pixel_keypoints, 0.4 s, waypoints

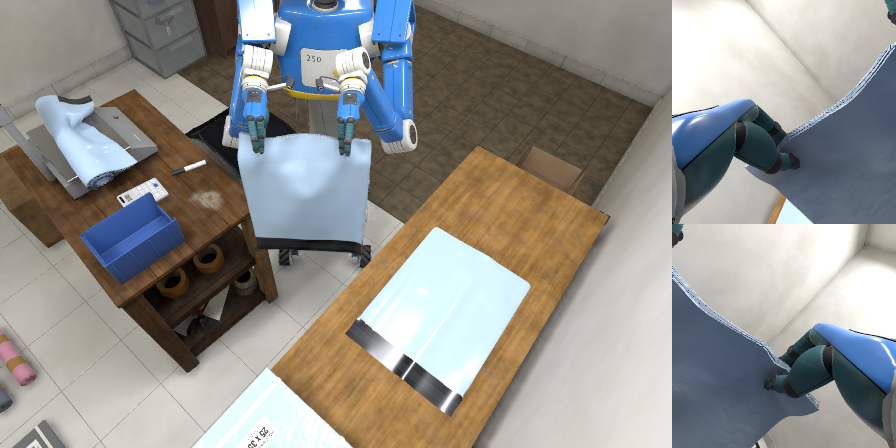R -190 -188 1054, -3 92 39, -1 39 -92, 7, tips 20 26 126, 22 49 125, 7 46 124. L 22 -182 1052, -3 92 39, 1 -39 92, 8, tips 12 -26 126, 21 -47 124, 7 -50 126. Base. Camera 1967, 1 -56 -83

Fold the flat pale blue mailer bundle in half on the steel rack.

R420306500424380497422381503t498538485i497478489m497492495 L509308499508382496508384502t506460485i497520489m498512493 B454460610
